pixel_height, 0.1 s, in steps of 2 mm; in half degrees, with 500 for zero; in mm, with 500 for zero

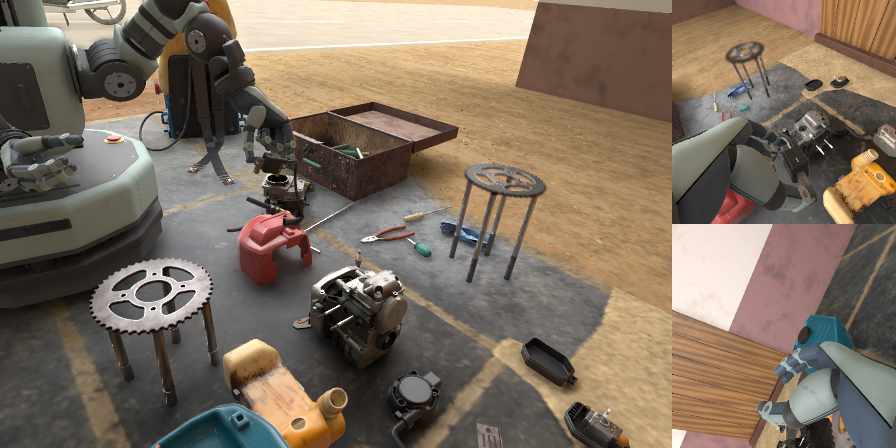R -345 224 528, 96 -29 0, 11 37 -92, 34, tips 13 16 105, 19 63 105, 6 62 105, -9 34 55. L -90 256 628, 8 81 -58, -80 -30 -52, 38, tips 13 -5 104, 13 -74 105, 5 -37 53, -8 -36 47. Camera 646, 3 51 86, 100 -6 0

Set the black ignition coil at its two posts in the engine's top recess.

R068152211500500500499t500499500i500500500m500500500r500500499 L296164186501493484485t502473496i502527496m500500500r500500500
